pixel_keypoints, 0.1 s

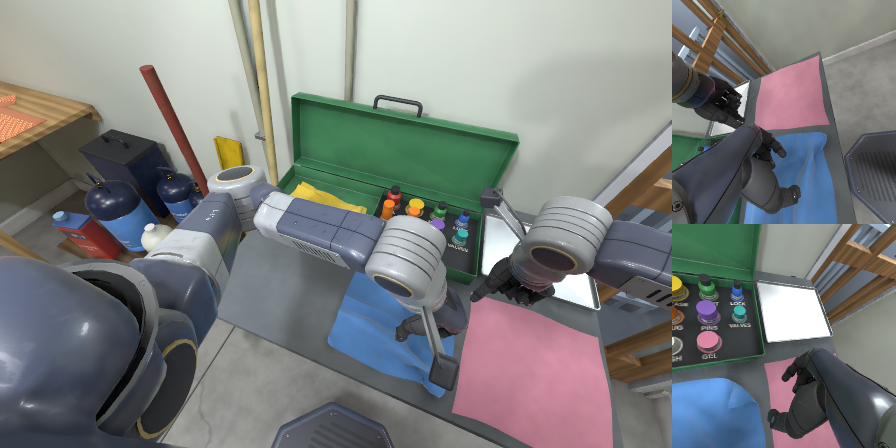R 282 128 519, -32 67 67, 85 -11 52, 28, tips 15 17 124, 15 77 125, 6 43 74, -10 40 66, -22 39 60. L 137 185 459, -23 63 74, -97 -6 -24, 28, tips 15 -17 124, 15 -77 126, 7 -44 74, -10 -41 66, -22 -39 59. Base. Head 22 50. Camera 587, 0 -64 -77

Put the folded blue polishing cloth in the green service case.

R698544489642608495653597491t500500500i500499500m500500500r500500500l500500500 L606597518558653507586647514t500500500i500500500m500500500r500500500l500500500 B500500500
